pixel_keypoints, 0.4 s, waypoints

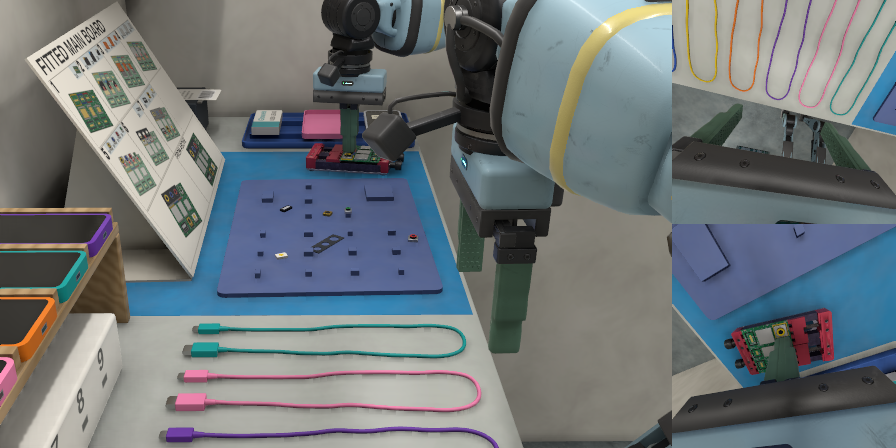R 22 -132 1223, 0 91 41, -98 -7 16, 0. L 115 53 572, 0 91 41, -4 -41 91, 110. Base. Camera 426, 0 -91 -41

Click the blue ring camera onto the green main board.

R512264495524374494500372497 L660379501629544501666670501 B500500500
